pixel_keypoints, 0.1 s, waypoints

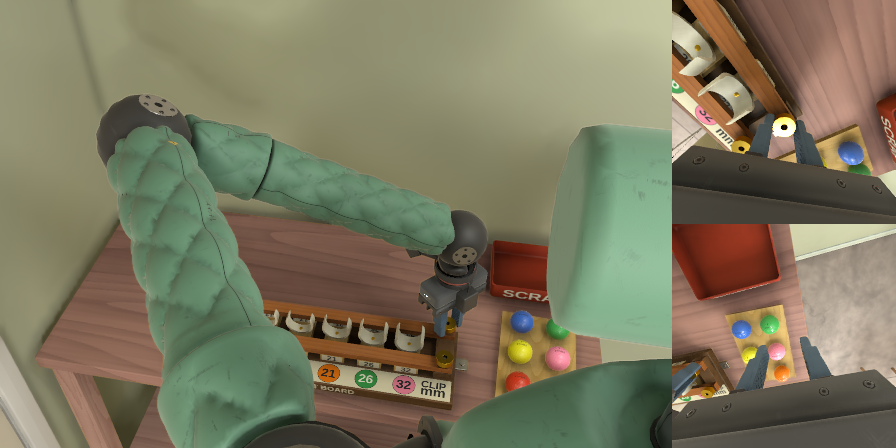R 436 114 1175, 0 74 67, 98 13 -15, 44. L 200 177 1222, 3 75 66, 83 -38 40, 28. Base. Camera 1022, -1 -74 -67

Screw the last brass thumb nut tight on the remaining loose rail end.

R770521500 L615577500620645493598648507 B500500500
